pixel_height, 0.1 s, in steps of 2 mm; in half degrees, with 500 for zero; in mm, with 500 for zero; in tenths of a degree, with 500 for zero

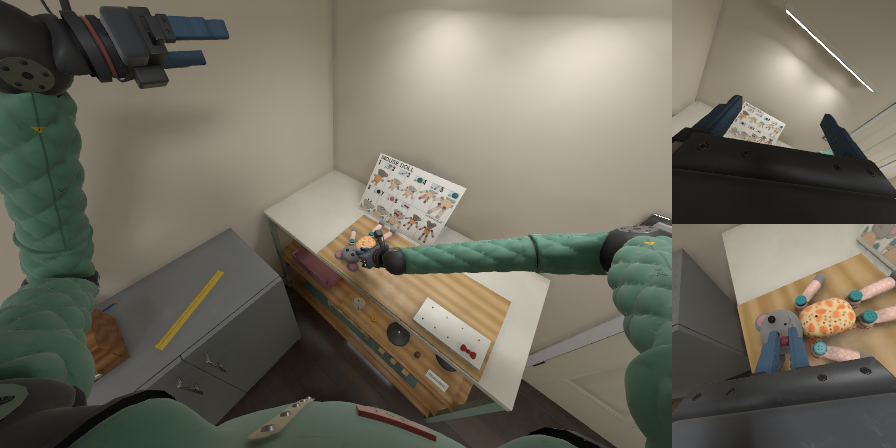R 99 728 546, -46 61 64, 81 0 58, 14. L -207 61 453, 70 7 71, 68 -37 -63, 110. Base. Camera 1618, 0 72 69, 100 0 0

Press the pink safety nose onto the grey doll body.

R359249445500500500486 L205045779500500500500 B500500500
